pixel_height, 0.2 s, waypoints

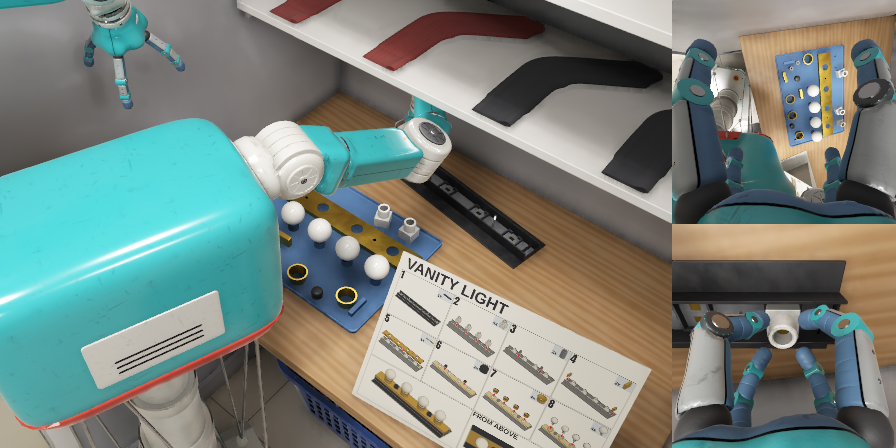R 218 1097 1252, 1 100 0, 10 0 100, 37, tips 0 -25 123, 26 0 123, 0 25 123, -26 0 123. L -312 646 943, 0 93 37, 4 -37 93, 126, tips 0 73 123, 73 0 123, 0 -73 123, -73 0 123. Base. Camera 1157, 1 73 68, 100 -2 0

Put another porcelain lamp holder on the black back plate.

R413148072500496500499t500500500i501500500m500500500r500500500 L133062510500500500500 B500500500
